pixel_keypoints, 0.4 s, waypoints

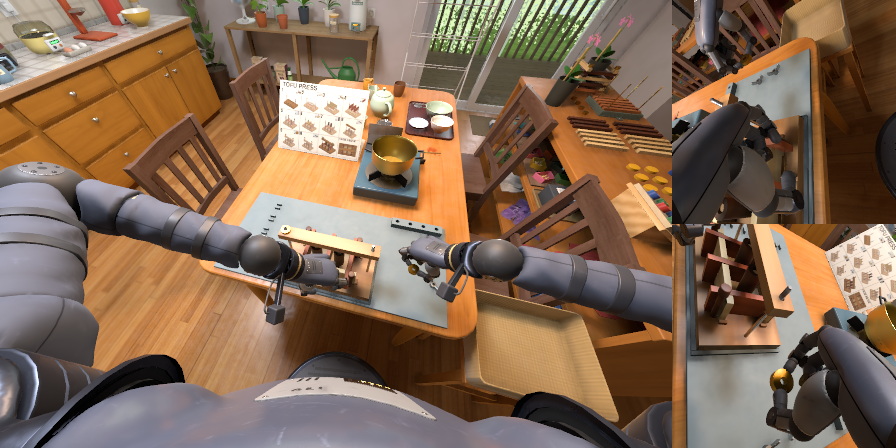R 205 120 592, 0 59 81, -62 -63 46, 12, tips 18 28 107, 17 64 109, 6 45 63, -10 42 56, -22 42 51. L -31 168 562, 0 59 81, -98 15 -11, 22, tips 17 -21 106, 17 -73 108, 6 -44 74, -10 -40 66, -22 -40 59. Base. Camera 702, 0 -59 -81

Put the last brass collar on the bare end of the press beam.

R561494463554541473548532465t500505497i501491496m500500500r500500500l501499500 L484568500480600501493596499t500500500i500500500m500500499r500501500l501500499
